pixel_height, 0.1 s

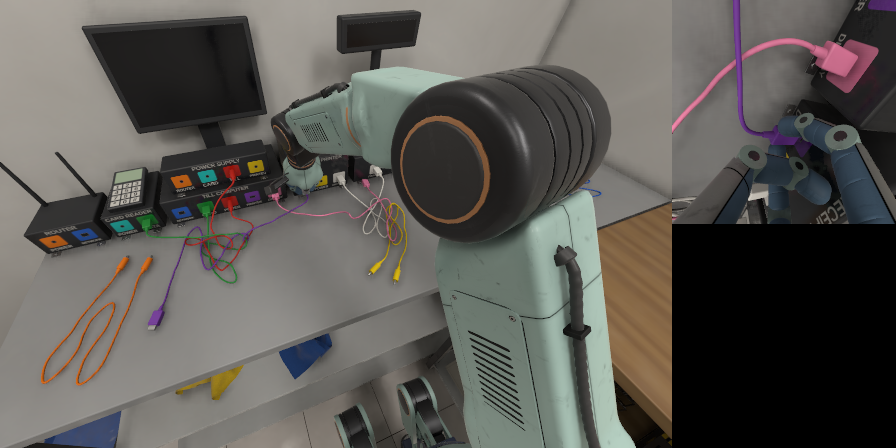R -84 447 546, -7 90 43, -21 -43 88, 23, tips 0 29 102, 13 -5 143, -16 1 146. Base. Head -21 47. Camera 490, 0 73 68, 100 0 0

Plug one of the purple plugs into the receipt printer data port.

R303187044501500500485t500500500i492501497m510498496 B500500500
